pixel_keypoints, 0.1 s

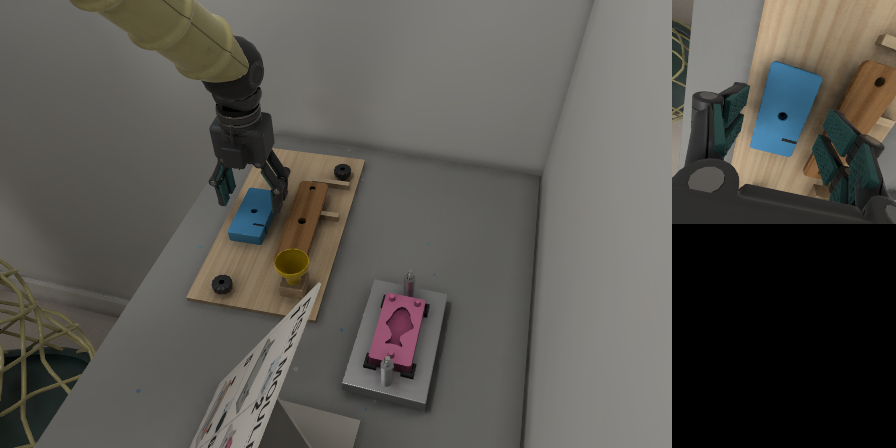R -135 -49 966, 3 70 72, 97 14 -17, 78. Camera 711, -2 -70 -71

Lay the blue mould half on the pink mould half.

R408383518390463516446475516
